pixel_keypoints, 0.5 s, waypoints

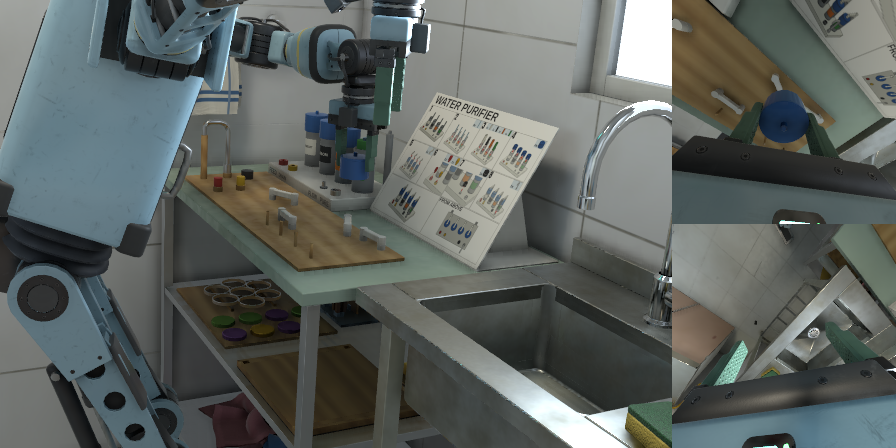R 69 -153 1199, -7 96 28, 19 -27 95, 110. L 38 -122 1801, -5 96 28, 81 20 -55, 58. Base. Camera 543, 6 -96 -28

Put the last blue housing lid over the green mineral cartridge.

R558189500544338500557317500 L527276555539361571508360538
